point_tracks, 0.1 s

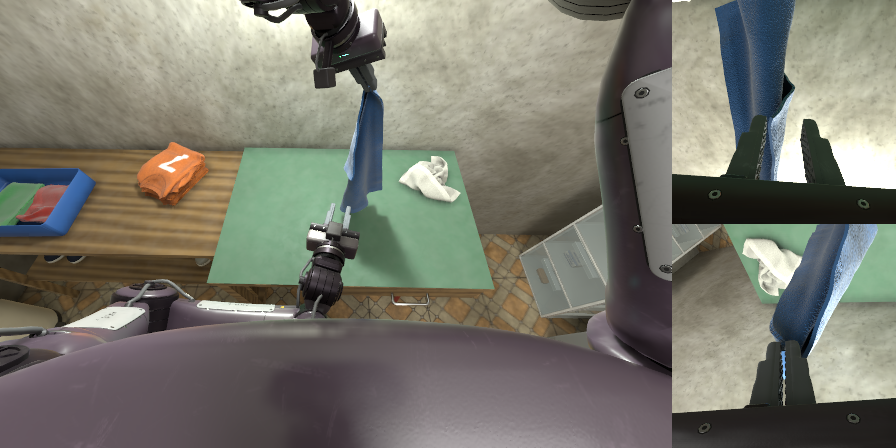R 64 -271 482, 47 12 88, -88 -2 47, 2. L 10 -33 623, 18 -74 64, -98 -20 4, 28. Base. Head 0 60. Camera 778, 0 -50 -87
0: (340.3, 32.9, 0.377)
1: (373.9, 80.5, 0.476)
2: (362.9, 83.4, 0.487)
10: (329.8, 248.7, 0.545)
11: (329.7, 207.7, 0.623)
12: (348.5, 211.6, 0.622)
base: (0.000, 0.000, 0.000)
head: (-0.001, 1.048)

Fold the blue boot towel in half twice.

0: (340.6, 33.1, 0.377)
1: (373.7, 80.7, 0.477)
2: (363.8, 83.3, 0.486)
10: (336.3, 243.0, 0.535)
11: (333.1, 203.7, 0.618)
12: (352.3, 207.0, 0.617)
head: (0.000, 1.047)
